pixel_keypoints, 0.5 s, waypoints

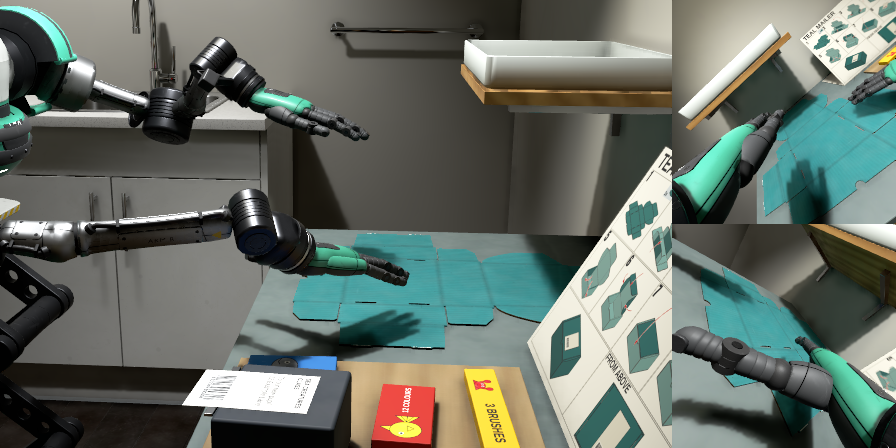R 5 124 1160, 19 89 42, 73 -41 54, 96, tips 122 1 32, 27 143 97, 5 154 102, -18 145 97, -40 121 88. L -51 -100 1394, 27 94 21, -95 21 25, 30, tips 55 -104 75, 27 -143 97, 5 -153 102, -17 -144 98, -39 -121 88. Base. Camera 1245, 1 -97 -26

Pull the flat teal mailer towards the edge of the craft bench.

R500554506485700506546638505t500500500i500500500m500500500r500500501l500502498 L461402476475515475502501473t500500500i500500500m500500500r500500500l500498497
